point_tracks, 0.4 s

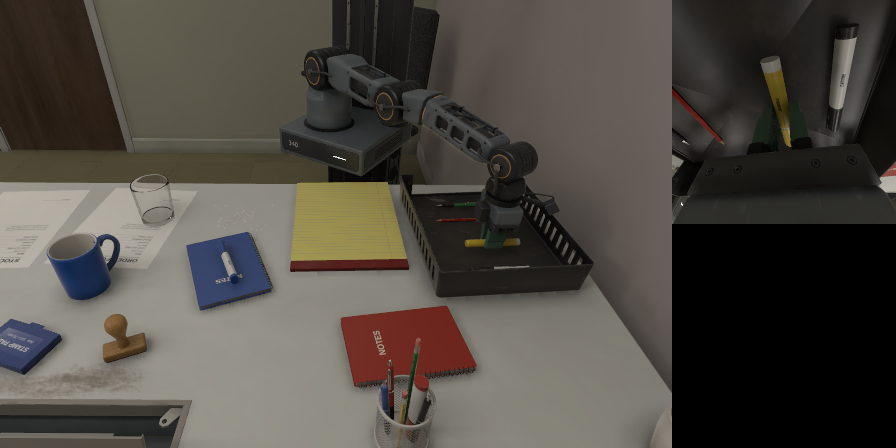R 342 34 968, -1 82 57, 6 56 -82, 15. Camera 629, 0 -82 -57
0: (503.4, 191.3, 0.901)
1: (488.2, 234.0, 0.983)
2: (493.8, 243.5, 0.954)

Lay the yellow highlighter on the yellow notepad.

0: (502.4, 162.3, 0.871)
1: (488.1, 210.7, 0.947)
2: (491.4, 215.9, 0.930)
